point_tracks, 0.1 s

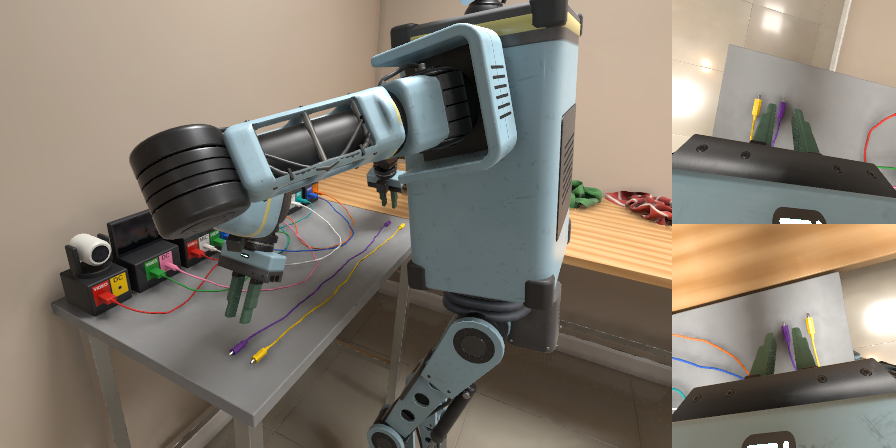R 170 -67 1292, 18 70 69, 87 22 -45, 23. L -174 160 728, -25 97 1, -87 -23 44, 23. Base. Camera 1320, 4 -92 -39
0: (384.9, 172.1, 1.209)
1: (382.1, 200.5, 1.301)
2: (394.7, 203.2, 1.282)
10: (254.2, 247.5, 0.726)
11: (228.6, 308.4, 0.737)
12: (247.2, 316.3, 0.719)
base: (0.000, 0.000, 0.000)

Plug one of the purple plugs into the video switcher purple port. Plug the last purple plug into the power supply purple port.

0: (384.2, 179.0, 1.219)
1: (381.4, 206.7, 1.312)
2: (393.9, 209.5, 1.292)
10: (254.0, 258.9, 0.735)
11: (228.7, 318.8, 0.746)
12: (247.0, 326.9, 0.727)
